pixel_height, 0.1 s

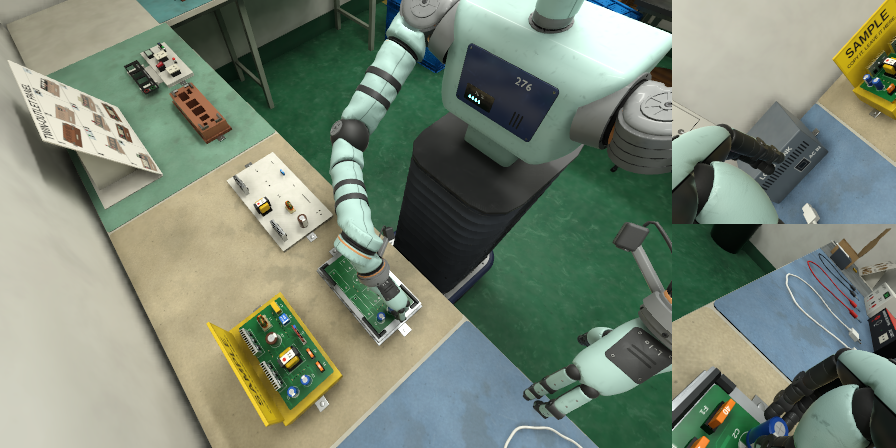R 80 705 181, 4 100 -2, 59 -4 -81, 11, tips 12 27 104, 18 50 105, 4 51 105. L 235 421 31, 0 100 0, 78 0 63, 81, tips 13 10 103, 18 -89 104, 3 -90 105. Base. Camera 767, -6 87 48, 100 7 0

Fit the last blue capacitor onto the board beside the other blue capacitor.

R392305057500500500489t503511497i499493497m499497499 L560367346 B500500500
